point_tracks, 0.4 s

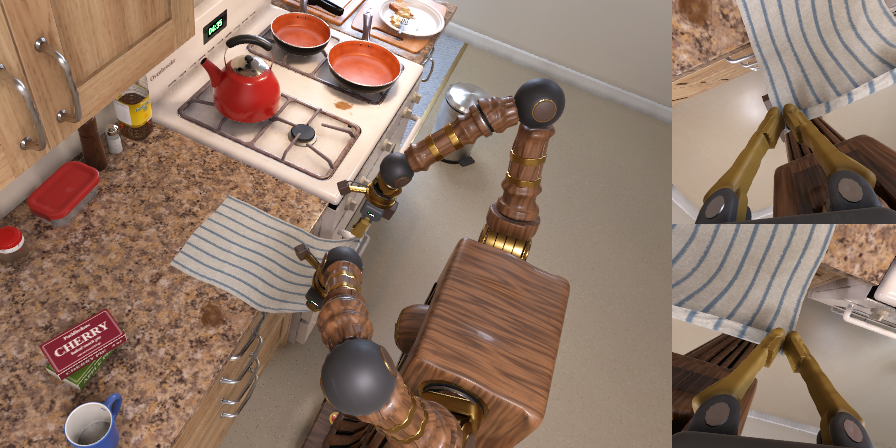R 53 13 1290, -35 59 73, 33 -65 69, 0. L -42 162 1146, -25 42 87, 55 -68 48, 1. Camera 1128, 16 -61 -77
0: (378.4, 196.2, 1.202)
1: (356.4, 231.3, 1.282)
2: (359.1, 225.6, 1.297)
10: (328.9, 282.2, 1.041)
11: (317.7, 297.1, 1.151)
12: (312.0, 304.7, 1.140)

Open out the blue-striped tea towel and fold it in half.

0: (381.0, 191.2, 1.191)
1: (356.9, 226.0, 1.271)
2: (359.4, 220.5, 1.284)
10: (329.6, 279.4, 1.032)
11: (317.5, 293.9, 1.142)
12: (312.0, 301.2, 1.133)
